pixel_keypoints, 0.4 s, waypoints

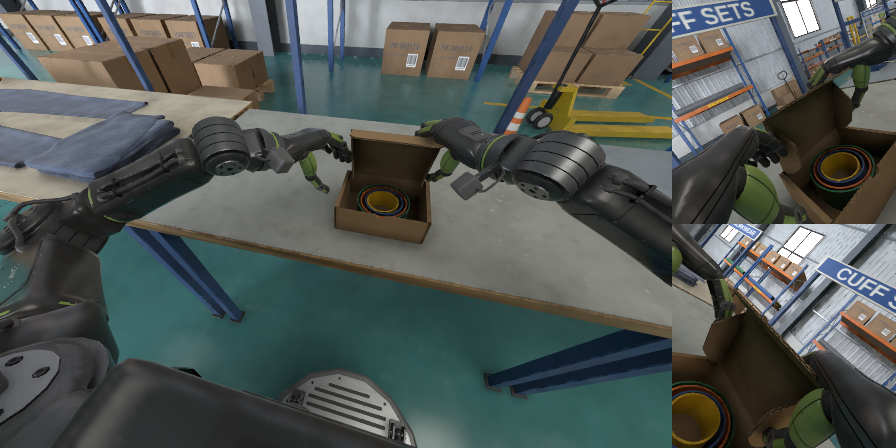R 183 -133 472, -16 14 98, -37 -93 7, 57, tips 15 10 124, 21 82 125, 4 82 125, -12 82 122, -27 85 109. L -2 -109 478, 48 43 76, -53 84 -13, 64, tips 15 -7 124, 21 -87 125, 4 -86 125, -12 -87 121, -27 -88 109. Base. Head 14 48. Camera 414, 0 -67 -74

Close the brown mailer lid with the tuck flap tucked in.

R625406493589450511578402483t504504500i501499500m500499500r500500500l500500500 L462389513485470514507418512t500500500i501500500m500500500r500500500 B500500500 E500500
